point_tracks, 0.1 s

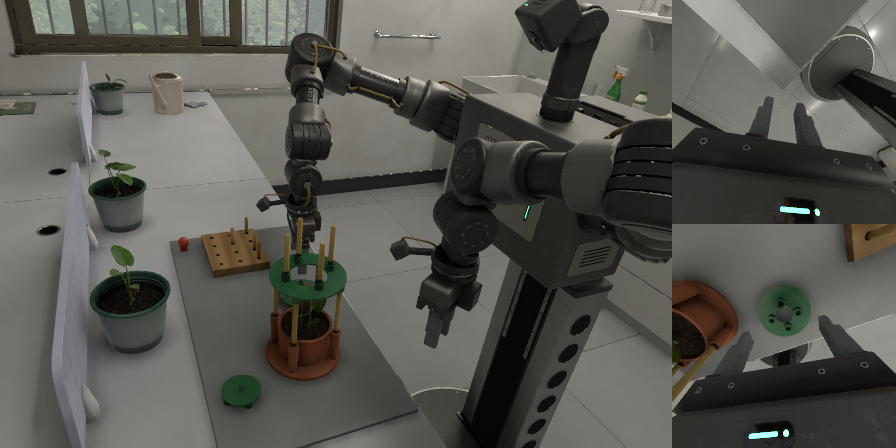R -88 77 1148, -8 87 49, -22 -50 84, 92. L 163 176 785, -8 87 49, 60 -35 72, 30. Base. Camera 773, 8 -87 -49
0: (300.1, 210.9, 1.089)
1: (301.6, 269.3, 1.101)
2: (294.2, 243.0, 1.195)
10: (451.0, 271.1, 0.726)
11: (443.0, 324.1, 0.803)
12: (429.1, 340.0, 0.767)
base: (0.000, 0.000, 0.000)

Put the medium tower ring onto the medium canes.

0: (304.8, 226.8, 1.111)
1: (307.6, 283.7, 1.124)
2: (297.5, 257.0, 1.216)
10: (451.6, 271.5, 0.725)
11: (443.5, 324.5, 0.802)
12: (429.6, 340.4, 0.766)
